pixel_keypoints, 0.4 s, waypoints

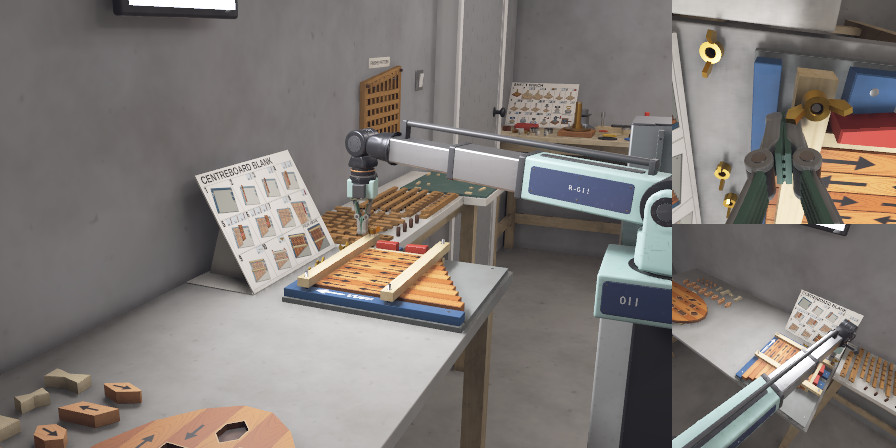R 70 11 1911, 0 97 26, 96 7 -28, 0. Base. Camera 1440, 0 -97 -26

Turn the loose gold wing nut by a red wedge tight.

R536435518532499518539500518 B500500500
